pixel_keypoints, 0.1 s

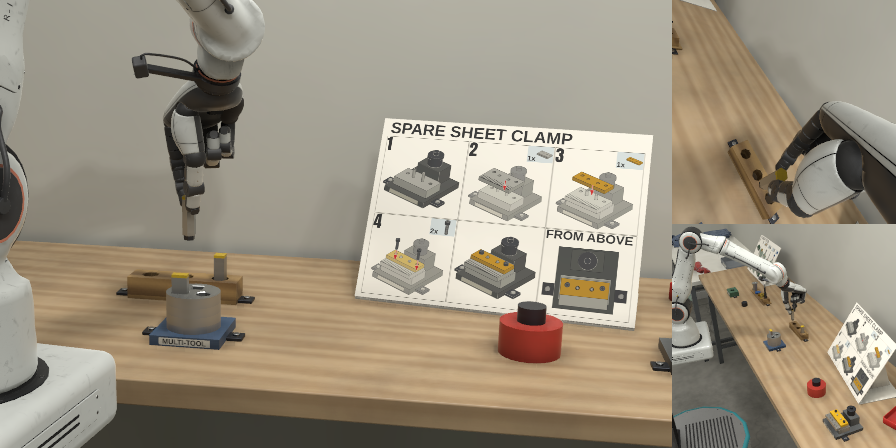R -215 -39 1531, -1 97 24, -37 -22 90, 4, tips 21 49 177, 23 83 178, 10 65 89, -14 60 79, -31 59 72. Camera 479, 2 -97 -23

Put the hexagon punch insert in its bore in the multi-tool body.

R358344466361471467357467465t502512497i502488496m500500500r500500500l501500500
